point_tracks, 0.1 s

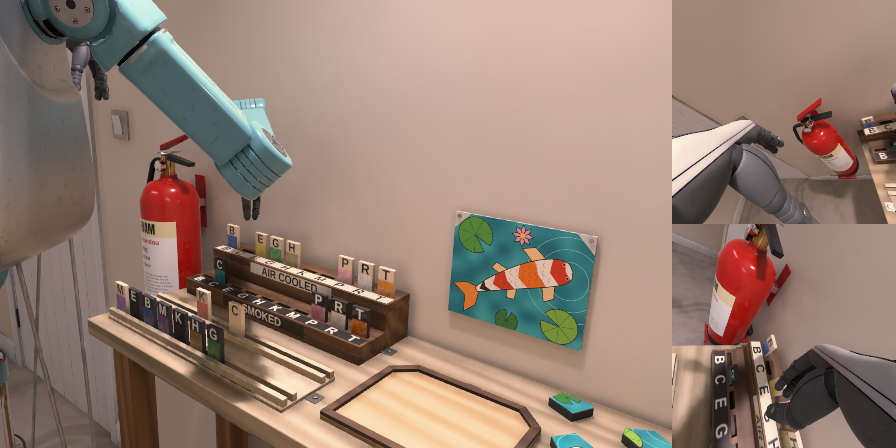R -190 -23 1208, -1 100 5, -1 -5 100, 20, tips 15 29 125, 21 64 126, 4 65 126. L -502 -262 1126, -3 97 26, -9 25 -96, 96, tips 15 12 123, 21 -106 124, 4 -106 125. Base. Camera 489, 3 -97 -26
0: (247.9, 156.9, 1.202)
1: (246.1, 212.6, 1.188)
2: (248.9, 212.0, 1.228)
3: (0.015, 0.029, 0.125)
4: (0.021, 0.064, 0.126)
5: (0.004, 0.065, 0.126)
10: (82.4, 31.6, 1.096)
11: (72.3, 94.7, 1.070)
12: (101.8, 93.1, 1.182)
13: (0.015, 0.012, 0.123)
14: (0.021, -0.106, 0.124)
15: (0.004, -0.106, 0.125)
base: (0.000, 0.000, 0.000)

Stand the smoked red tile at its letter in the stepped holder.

0: (232.4, 167.8, 1.174)
1: (240.7, 224.0, 1.157)
2: (235.3, 224.5, 1.193)
3: (0.015, 0.030, 0.125)
10: (82.4, 31.4, 1.095)
11: (72.2, 94.6, 1.070)
12: (101.8, 93.0, 1.182)
